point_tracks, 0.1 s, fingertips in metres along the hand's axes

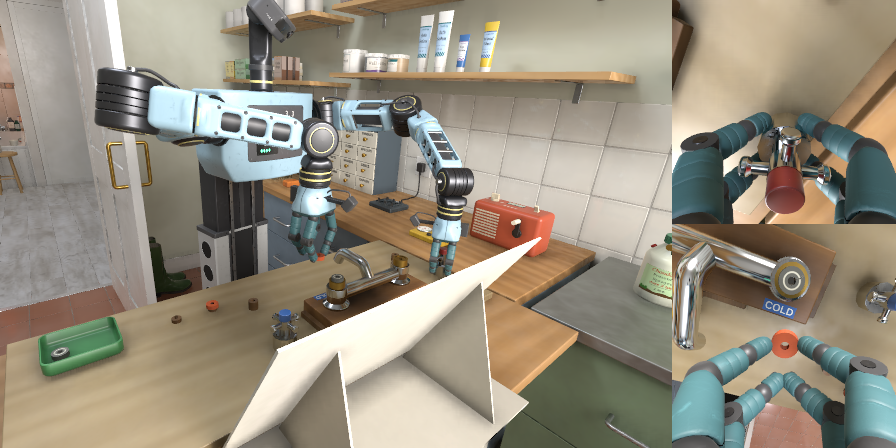R -48 51 746, -6 94 34, -53 26 -81, 20, tips 18 -17 131, 19 19 131, -19 5 131, -19 -7 131. L 266 108 946, -5 94 34, 34 -30 89, 21, tips 18 19 130, 19 -18 130, -19 -17 130, -19 18 130. Base. Camera 446, 5 -94 -34
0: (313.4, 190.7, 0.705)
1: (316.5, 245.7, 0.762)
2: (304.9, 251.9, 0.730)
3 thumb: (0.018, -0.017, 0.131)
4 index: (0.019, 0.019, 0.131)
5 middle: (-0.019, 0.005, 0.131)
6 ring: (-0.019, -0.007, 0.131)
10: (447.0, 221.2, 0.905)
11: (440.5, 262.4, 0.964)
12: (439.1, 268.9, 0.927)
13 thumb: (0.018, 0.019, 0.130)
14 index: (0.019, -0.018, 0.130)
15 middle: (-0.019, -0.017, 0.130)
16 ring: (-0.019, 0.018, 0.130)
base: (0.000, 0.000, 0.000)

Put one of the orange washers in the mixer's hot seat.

0: (352.6, 183.3, 0.723)
1: (348.8, 238.0, 0.776)
2: (349.4, 242.7, 0.752)
3 thumb: (0.018, -0.013, 0.130)
4 index: (0.019, 0.012, 0.129)
5 middle: (-0.019, -0.003, 0.128)
6 ring: (-0.019, 0.001, 0.128)
10: (446.9, 220.9, 0.905)
11: (440.2, 263.3, 0.957)
12: (439.3, 267.4, 0.934)
13 thumb: (0.017, 0.004, 0.125)
14 index: (0.023, 0.008, 0.118)
15 middle: (-0.015, 0.009, 0.117)
16 ring: (-0.015, -0.008, 0.117)
